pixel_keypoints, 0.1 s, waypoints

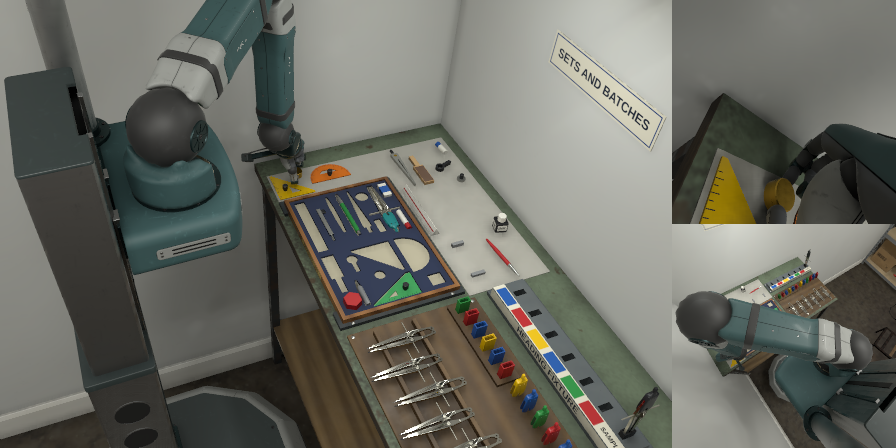R -91 -119 1649, 18 72 67, 9 -69 72, 14, tips 17 26 106, 17 66 108, 6 43 74. Base. Camera 1893, 3 -72 -70

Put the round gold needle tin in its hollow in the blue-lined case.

R450366500461431502463421498t501503499i501496498m500500497 B500500500
